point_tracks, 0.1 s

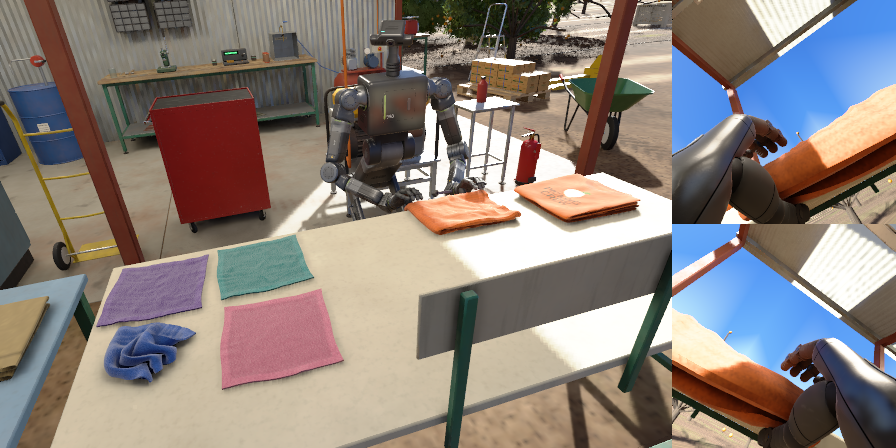R 314 -66 1553, 38 57 -73, 0 -79 -62, 73, tips 15 3 125, 21 91 126, 4 91 125, -13 91 122, -27 89 109. L 548 -109 1604, 18 61 -77, 3 78 63, 73, tips 15 -3 124, 21 -91 126, 4 -91 125, -12 -91 121, -28 -93 108. Base. Camera 1516, -6 -87 -48
0: (401.4, 189.7, 1.641)
1: (415.4, 215.4, 1.582)
2: (418.4, 195.8, 1.524)
3: (0.015, 0.003, 0.125)
4: (0.021, 0.091, 0.126)
5: (0.004, 0.091, 0.125)
6: (-0.013, 0.091, 0.122)
7: (-0.027, 0.089, 0.109)
10: (460.6, 179.4, 1.696)
11: (471.1, 204.9, 1.633)
12: (475.4, 185.7, 1.575)
13: (0.015, -0.003, 0.124)
14: (0.021, -0.091, 0.126)
15: (0.004, -0.091, 0.125)
16: (-0.012, -0.091, 0.121)
17: (-0.028, -0.093, 0.108)
base: (0.000, 0.000, 0.000)

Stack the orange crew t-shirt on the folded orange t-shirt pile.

0: (400.5, 188.7, 1.646)
1: (414.4, 214.3, 1.588)
2: (417.4, 194.7, 1.530)
7: (-0.028, 0.092, 0.108)
10: (459.5, 178.5, 1.703)
11: (470.0, 203.8, 1.639)
12: (474.2, 184.6, 1.581)
